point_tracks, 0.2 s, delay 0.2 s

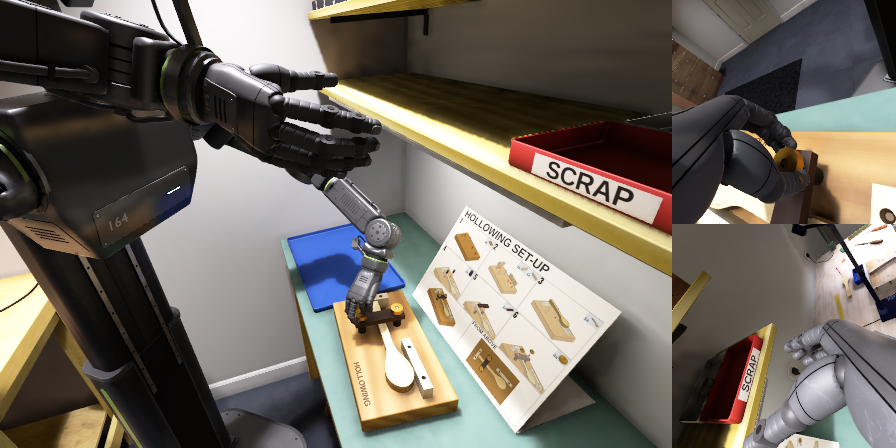R 8 -104 297, 93 -10 35, 32 69 -66, 81, tips 13 -10 103, 18 89 104, 3 90 105, -11 90 102, -24 88 86. L 57 216 833, 9 87 49, 61 -44 66, 23, tips 16 -22 104, 20 -55 104, 6 -60 106, -9 -35 47, -18 -35 43. Base. Camera 703, -8 -87 -49
0: (195.7, 99.7, 0.256)
1: (327.2, 78.8, 0.330)
2: (366.8, 132.7, 0.264)
3: (0.013, -0.010, 0.103)
4: (0.018, 0.089, 0.104)
5: (0.003, 0.090, 0.105)
6: (-0.011, 0.090, 0.102)
7: (-0.024, 0.088, 0.086)
10: (355.7, 273.0, 0.774)
11: (363.6, 307.1, 0.847)
12: (353.6, 317.9, 0.818)
13: (0.016, -0.022, 0.104)
14: (0.020, -0.055, 0.104)
15: (0.006, -0.060, 0.106)
16: (-0.009, -0.035, 0.047)
17: (-0.018, -0.035, 0.043)
base: (0.000, 0.000, 0.000)

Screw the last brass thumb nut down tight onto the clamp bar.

0: (195.9, 100.0, 0.256)
1: (327.3, 78.9, 0.330)
2: (366.9, 132.8, 0.264)
10: (356.0, 272.8, 0.772)
11: (355.2, 306.2, 0.850)
12: (363.3, 319.1, 0.810)
13: (0.014, -0.020, 0.104)
14: (0.019, -0.057, 0.104)
15: (0.006, -0.063, 0.106)
